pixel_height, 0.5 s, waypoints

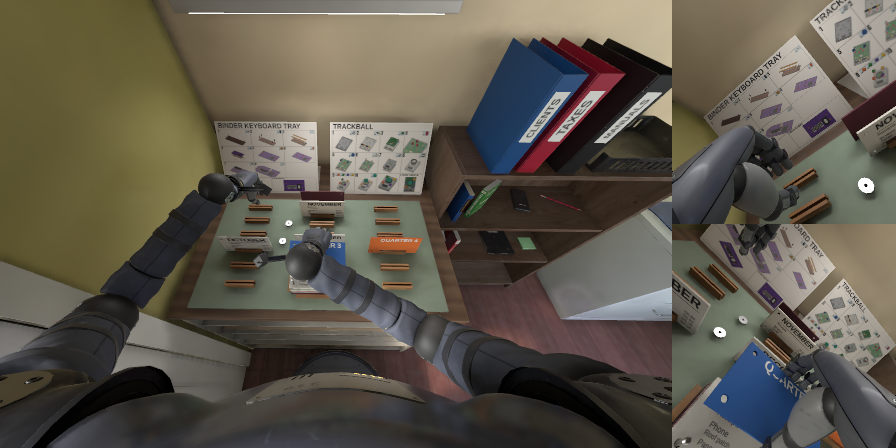R -59 591 316, 11 99 7, -1 -7 100, 89, tips 15 -10 124, 21 92 125, 4 96 126, -13 90 121, -28 89 109. L -254 542 497, 0 98 17, -2 17 -98, 20, tips 15 -29 124, 21 -65 126, 4 -65 125, -13 -65 122, -27 -67 109. Base. Head 0 54. Camera 716, 0 81 58, 100 0 0

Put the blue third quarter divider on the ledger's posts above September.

R315258113498500500485t501504501i499495500m500500500r500500500l500500500 L257196174t500500500i499500500r500500500l500500500 B500500500
